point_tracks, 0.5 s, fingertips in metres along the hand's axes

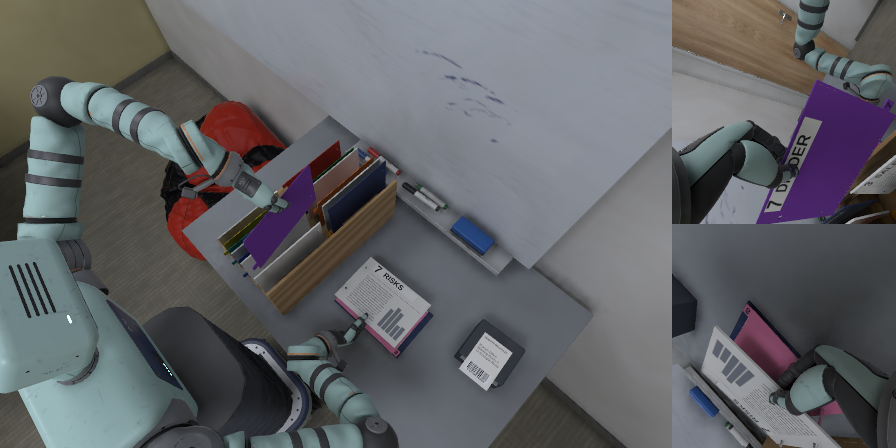R 78 247 1062, 72 -68 16, 19 42 89, 0, tips 12 31 104, 17 42 105, 1 42 104. L -115 -40 807, 37 17 91, -77 -50 40, 0, tips 14 -34 104, 18 -44 105, 4 -44 104. Base. Camera 1872, -8 -45 -89
0: (331.7, 350.2, 1.042)
1: (364.1, 316.2, 1.053)
2: (365.1, 317.8, 1.071)
3 thumb: (0.012, 0.031, 0.104)
4 index: (0.017, 0.042, 0.105)
5 middle: (0.001, 0.042, 0.104)
10: (242.9, 188.0, 0.697)
11: (273.9, 200.7, 0.811)
12: (281.0, 205.5, 0.803)
13 thumb: (0.014, -0.034, 0.104)
14 index: (0.018, -0.044, 0.105)
15 middle: (0.004, -0.044, 0.104)
base: (0.000, 0.000, 0.000)

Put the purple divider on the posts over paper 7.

0: (331.5, 350.7, 1.032)
1: (363.7, 317.2, 1.069)
2: (364.3, 320.7, 1.084)
3 thumb: (0.014, 0.061, 0.088)
4 index: (0.015, 0.020, 0.093)
5 middle: (0.004, 0.034, 0.099)
10: (283.4, 160.4, 0.586)
11: (314.5, 181.1, 0.698)
12: (324.8, 181.7, 0.690)
13 thumb: (0.014, -0.050, 0.097)
14 index: (0.017, -0.035, 0.101)
15 middle: (0.004, -0.040, 0.102)
